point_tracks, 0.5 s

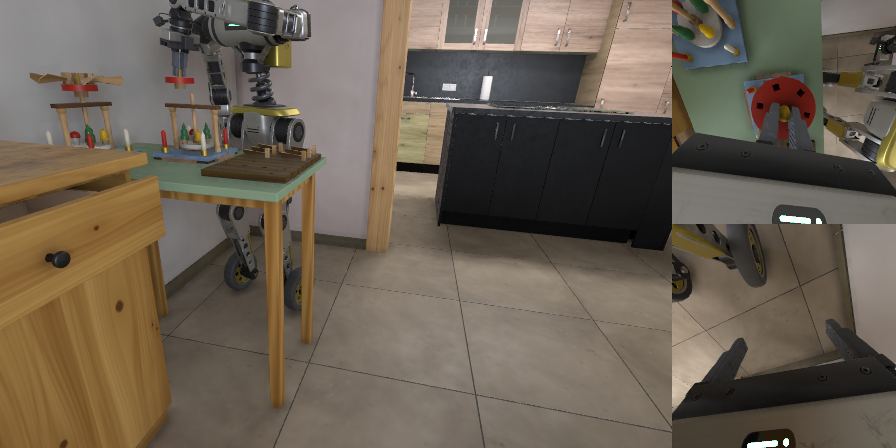R -525 -157 1928, 4 92 40, -91 -13 39, 110. L -512 -496 1194, -23 86 45, 54 -28 80, 14. Base. Camera 1032, 4 -93 -36
0: (232.2, 171.1, 1.880)
1: (245.6, 194.5, 1.903)
2: (225.8, 192.0, 1.953)
10: (179.6, 30.9, 1.140)
11: (182.8, 71.6, 1.208)
12: (173.6, 71.0, 1.180)
base: (0.000, 0.000, 0.000)

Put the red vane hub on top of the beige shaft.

10: (189.6, 32.1, 1.111)
11: (192.4, 73.6, 1.176)
12: (186.5, 73.4, 1.163)
